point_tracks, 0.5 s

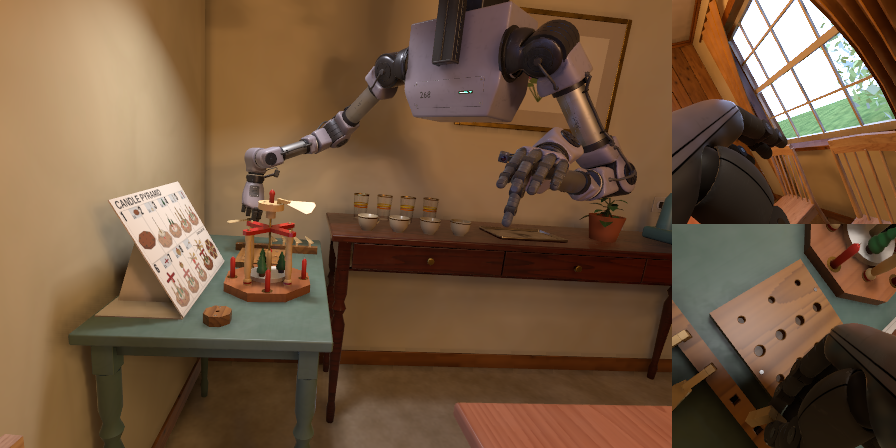R -305 -22 1368, -32 70 63, 22 71 -67, 4, tips 15 37 124, 21 56 125, 5 56 125, -12 42 56, -27 38 52. L 276 -33 587, -52 82 -24, 35 46 82, 96, tips 15 12 123, 26 -105 124, 5 -106 125, -16 -106 122, -40 -102 103. Base. Camera 406, 7 -98 -20
0: (259.0, 192.7, 1.292)
1: (252.7, 214.9, 1.377)
2: (253.2, 219.4, 1.360)
3: (0.015, 0.037, 0.124)
4: (0.021, 0.056, 0.125)
5: (0.005, 0.056, 0.125)
6: (-0.012, 0.042, 0.056)
7: (-0.027, 0.038, 0.052)
10: (536.8, 144.1, 0.616)
11: (506.6, 219.0, 0.635)
12: (509.2, 182.1, 0.540)
13: (0.015, 0.012, 0.123)
14: (0.026, -0.105, 0.124)
15: (0.005, -0.106, 0.125)
16: (-0.016, -0.106, 0.122)
17: (-0.040, -0.102, 0.103)
base: (0.000, 0.000, 0.000)

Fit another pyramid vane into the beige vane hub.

0: (260.3, 169.4, 1.198)
1: (250.8, 198.9, 1.261)
2: (251.8, 202.0, 1.246)
3: (0.017, 0.050, 0.119)
4: (0.020, 0.047, 0.122)
5: (0.005, 0.050, 0.122)
6: (-0.012, 0.043, 0.056)
7: (-0.027, 0.039, 0.051)
10: (536.7, 144.1, 0.616)
11: (506.6, 219.0, 0.635)
12: (509.2, 182.1, 0.540)
